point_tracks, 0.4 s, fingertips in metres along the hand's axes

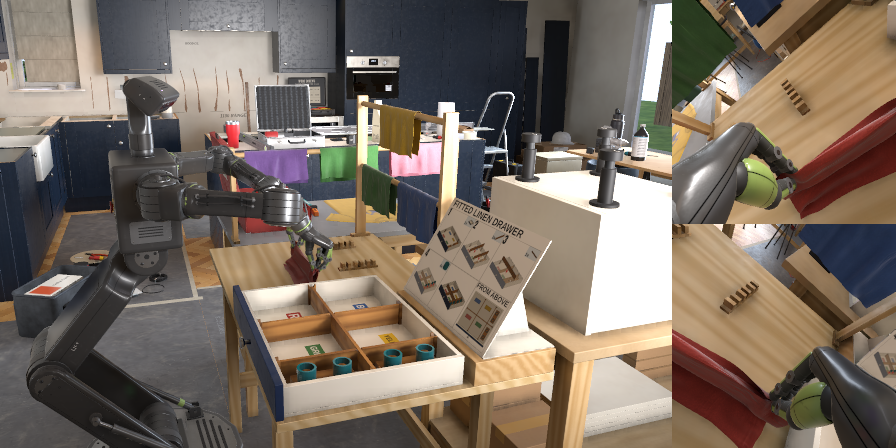R -58 131 1798, -7 96 26, 95 -2 32, 0, tips 15 37 125, 24 47 125, 6 49 125, -10 42 56, -22 42 51. L -132 71 2006, -7 96 26, -95 1 -32, 0, tips 13 -35 125, 23 -47 124, 6 -48 125, -10 -43 56, -22 -42 51. Base. Camera 717, 0 -96 -28
0: (318.7, 228.2, 1.767)
1: (313.1, 265.9, 1.795)
2: (319.3, 265.7, 1.801)
3 thumb: (0.015, 0.037, 0.125)
4 index: (0.024, 0.047, 0.125)
5 middle: (0.006, 0.049, 0.125)
6 ring: (-0.010, 0.042, 0.056)
7 little: (-0.022, 0.042, 0.051)
10: (298.5, 209.8, 1.975)
11: (293.6, 243.8, 2.003)
12: (299.3, 243.7, 2.009)
13 thumb: (0.013, -0.035, 0.125)
14 index: (0.023, -0.047, 0.124)
15 middle: (0.006, -0.048, 0.125)
16 ring: (-0.010, -0.043, 0.056)
17 little: (-0.022, -0.042, 0.051)
base: (0.000, 0.000, 0.000)

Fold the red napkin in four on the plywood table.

0: (328.8, 234.7, 1.783)
1: (321.1, 271.9, 1.808)
2: (327.3, 272.0, 1.815)
3 thumb: (0.020, 0.074, 0.106)
4 index: (0.018, 0.033, 0.118)
5 middle: (0.005, 0.034, 0.115)
6 ring: (-0.010, 0.043, 0.056)
7 little: (-0.021, 0.041, 0.051)
10: (307.7, 215.4, 1.992)
11: (301.0, 249.0, 2.018)
12: (306.6, 249.1, 2.024)
13 thumb: (0.020, -0.071, 0.108)
14 index: (0.018, -0.031, 0.117)
15 middle: (0.004, -0.033, 0.116)
16 ring: (-0.010, -0.044, 0.056)
